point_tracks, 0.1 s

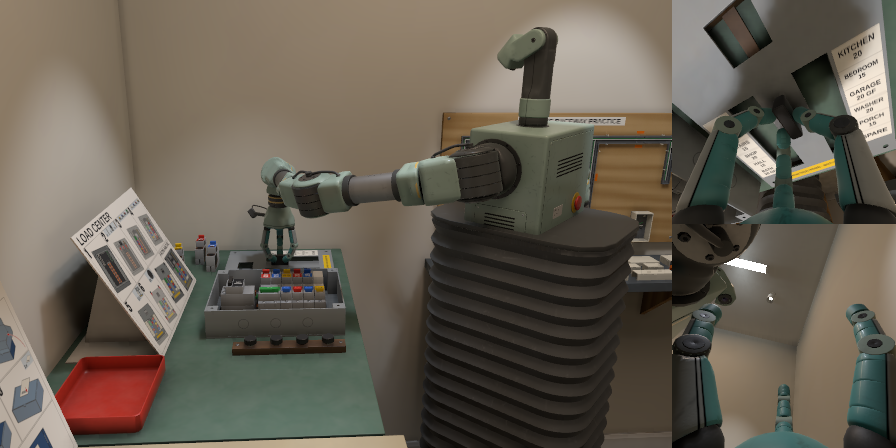R 431 -192 1567, -9 -91 -40, -39 -34 86, 142, tips 0 -82 147, 71 41 147, -71 41 147. L -159 91 1642, -1 96 29, -7 -29 95, 22, tips 0 20 147, 16 -10 147, -15 -9 147. Base. Camera 604, 1 -96 -29
0: (493.0, 193.3, 1.615)
1: (513.7, 159.2, 1.498)
2: (476.0, 145.3, 1.636)
3: (0.000, -0.082, 0.147)
4: (0.071, 0.041, 0.147)
5: (-0.071, 0.041, 0.147)
10: (278.2, 214.4, 1.607)
11: (278.9, 252.6, 1.661)
12: (278.7, 257.6, 1.622)
13: (0.000, 0.020, 0.147)
14: (0.016, -0.010, 0.147)
15: (-0.015, -0.009, 0.147)
base: (0.000, 0.000, 0.000)

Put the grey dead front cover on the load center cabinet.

0: (492.9, 193.3, 1.615)
1: (513.6, 159.2, 1.498)
2: (476.0, 145.3, 1.637)
10: (278.0, 214.6, 1.607)
11: (278.7, 254.0, 1.652)
12: (278.6, 256.4, 1.632)
13: (0.000, -0.004, 0.134)
14: (-0.007, 0.004, 0.131)
15: (0.009, 0.006, 0.130)
